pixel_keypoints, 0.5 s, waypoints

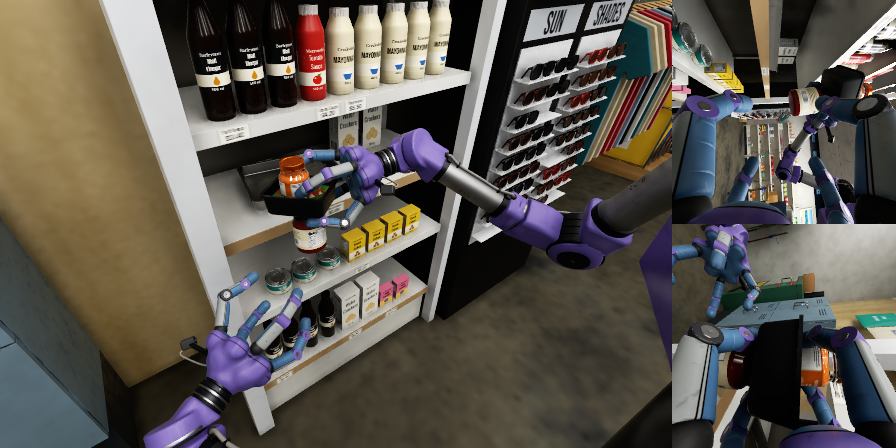R -70 -54 695, -90 40 -18, -43 -88 19, 86, tips 0 -56 178, 42 -5 177, -3 50 178, -56 3 178. L -117 159 679, 45 -64 62, -69 -69 -21, 123, tips 0 71 179, 71 0 179, 0 -71 179, -71 0 179. Camera 1446, -2 -81 -59

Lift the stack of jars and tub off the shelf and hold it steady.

R502438503473510472444458450t500525492i478521490m518471488r530480488 L405694500415580499468650501t500500500i500500500m500500500r500500500
